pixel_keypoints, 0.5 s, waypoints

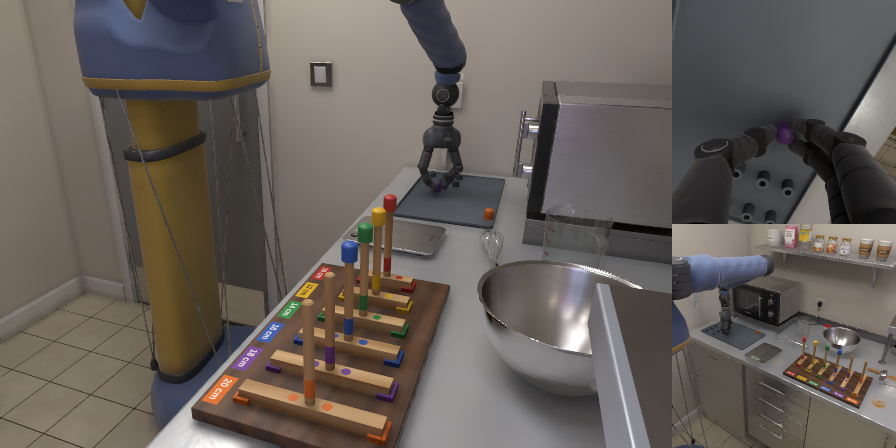R 311 -126 1524, 0 93 37, -100 -1 2, 13, tips 0 -20 177, 15 14 178, -15 16 178. Base. Camera 498, 0 -93 -38

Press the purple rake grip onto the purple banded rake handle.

R601357435601419437594419437t500529485i500478490m500477489 B500500500
